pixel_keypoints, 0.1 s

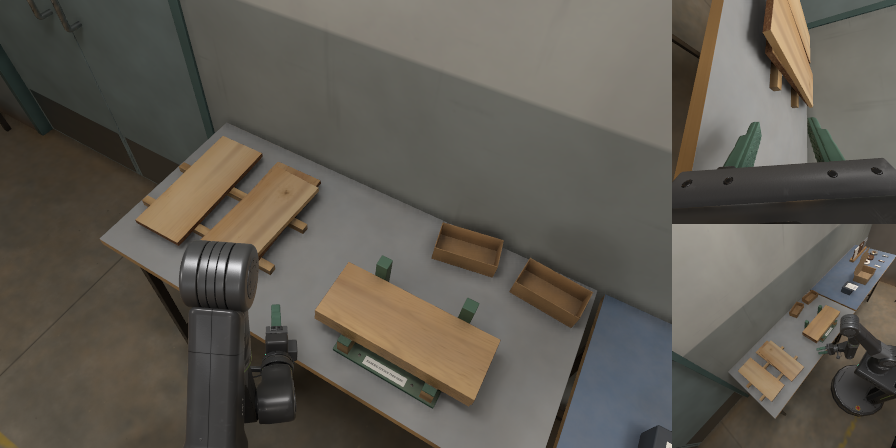R -142 224 1145, -12 -57 81, 8 -82 -57, 54. Base. Camera 1148, 0 -59 -80

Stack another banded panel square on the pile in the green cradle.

R413691523420644519417613516 B500500500
